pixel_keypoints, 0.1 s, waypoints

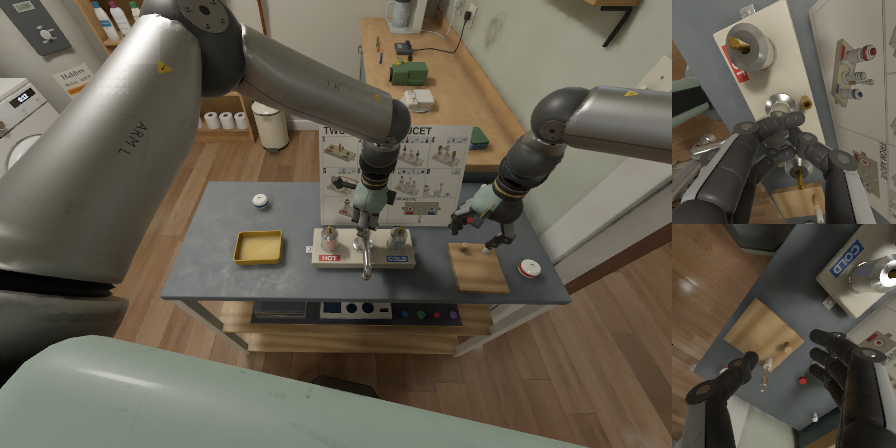R 333 24 628, 0 60 80, -71 -57 42, 59, tips 0 -39 145, 23 37 146, 0 38 147, -23 37 147. L 81 -1 692, -2 63 77, 42 -70 58, 23, tips 0 12 143, 23 12 139, 0 -29 147, -23 8 140. Base. Head 11 53. Camera 678, 0 -60 -80

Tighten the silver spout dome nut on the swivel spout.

R662463499654529497620498501t500500500i500500500m500500500r500500500 L537450492534495486527504503t500476487i500500500m500525493r500500500 B500500500
